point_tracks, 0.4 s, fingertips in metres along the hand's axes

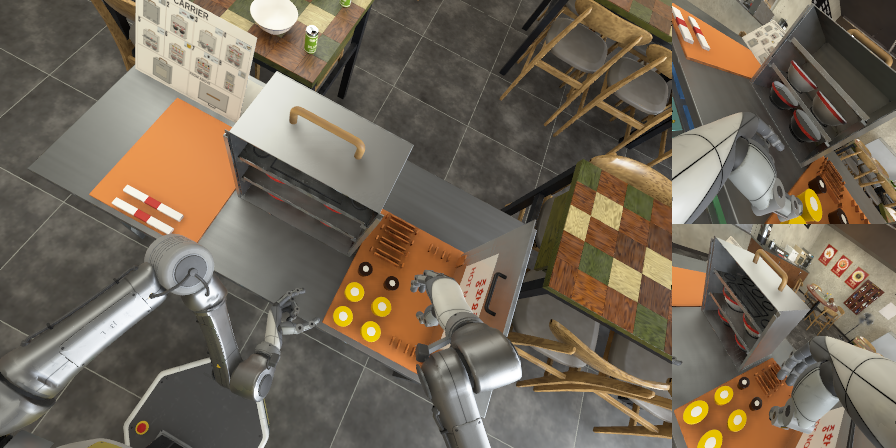R 180 168 736, -17 33 93, 3 -94 34, 40, tips 14 23 134, 25 78 135, 6 79 135, -12 79 131. L -77 225 937, 82 -26 51, 50 77 -41, 49, tips 11 -6 134, 16 -96 136, 6 -47 80, -11 -43 71. Base. Camera 1077, 17 -33 -93
0: (444.4, 292.9, 0.624)
1: (419.1, 314.8, 0.726)
2: (417.7, 286.8, 0.746)
3 thumb: (0.014, 0.023, 0.134)
4 index: (0.025, 0.078, 0.135)
5 middle: (0.006, 0.079, 0.135)
6 ring: (-0.012, 0.079, 0.131)
10: (266.7, 322.3, 0.876)
11: (312.8, 315.7, 0.923)
12: (301.2, 293.9, 0.951)
13 thumb: (0.011, -0.006, 0.134)
14 index: (0.016, -0.096, 0.136)
15 middle: (0.006, -0.047, 0.080)
16 ring: (-0.011, -0.043, 0.071)
base: (0.000, 0.000, 0.000)

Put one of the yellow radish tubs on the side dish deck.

0: (444.5, 293.0, 0.624)
1: (419.2, 314.8, 0.726)
2: (417.7, 286.9, 0.746)
6 ring: (-0.011, 0.079, 0.131)
10: (273.9, 339.5, 0.877)
11: (314.9, 337.8, 0.947)
12: (307.5, 313.3, 0.962)
13 thumb: (0.011, -0.005, 0.134)
15 middle: (0.006, -0.047, 0.081)
